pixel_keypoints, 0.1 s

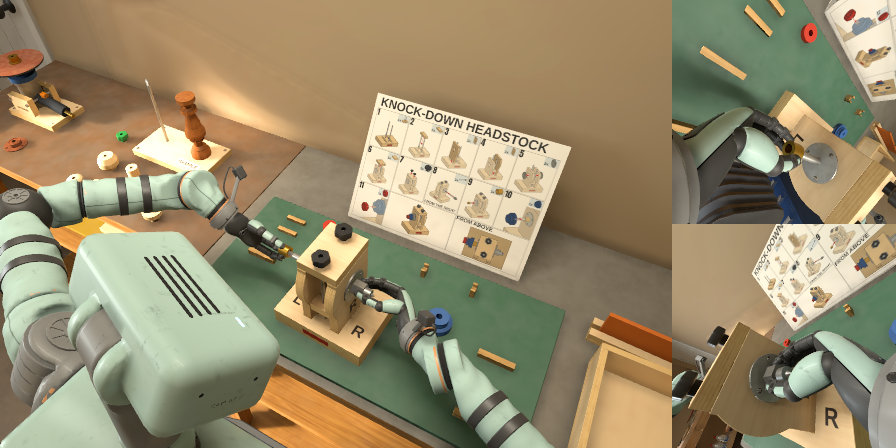R 50 119 922, -92 -31 24, 36 -42 83, 20, tips 14 22 104, 21 54 106, 5 56 105. L -107 49 993, 84 40 -38, -11 -55 -83, 14, tips 13 -25 104, 20 -53 105, 5 -51 105. Base. Camera 908, -3 -68 -74

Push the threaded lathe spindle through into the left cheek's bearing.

R588631501523602507528591494t500516496i498492498m500492497 L401501499446533505448541493t501486496i499506498m500507497 B500500500
